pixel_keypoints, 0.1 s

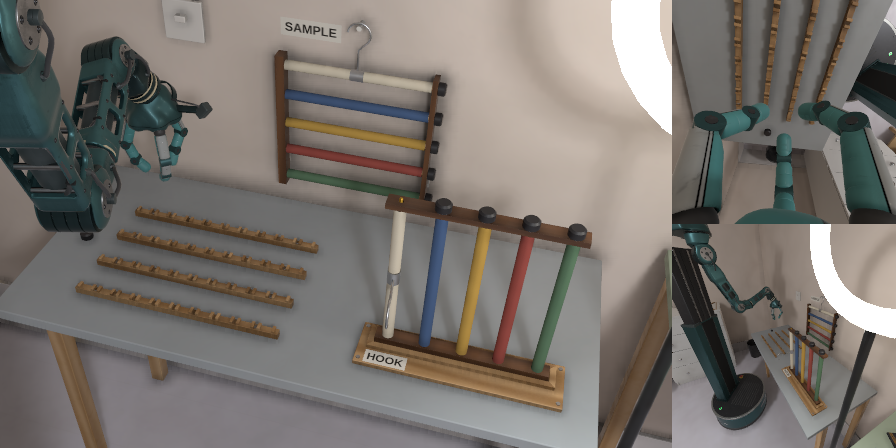R -316 -106 1359, -2 78 62, -58 49 -64, 37, tips 0 -27 152, 23 13 153, -23 13 152. Base. Camera 1759, 2 -76 -64

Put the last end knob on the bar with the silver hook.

R291329520312401522290426518i500500500m500500500 B500500500
